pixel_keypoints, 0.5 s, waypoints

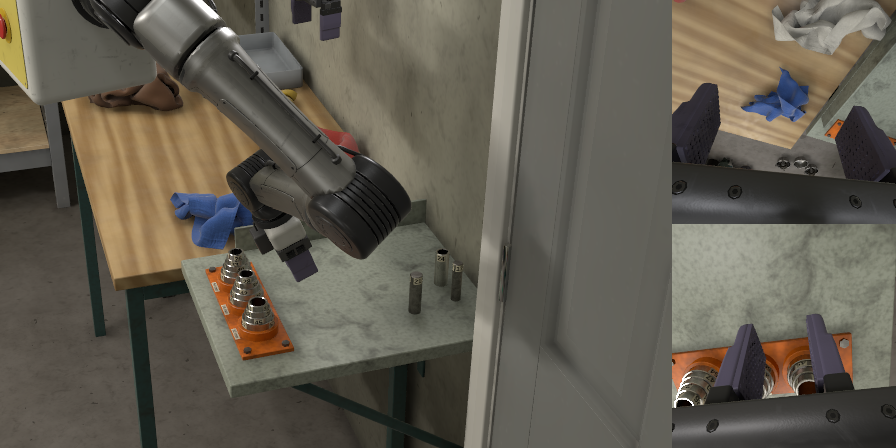R -57 62 1785, 35 74 57, 33 47 -82, 36. L -39 -377 2117, -1 87 50, 51 43 -74, 94. Camera 1057, 1 -87 -50

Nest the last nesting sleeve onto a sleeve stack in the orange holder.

R565428548565508544579532545 L479124500
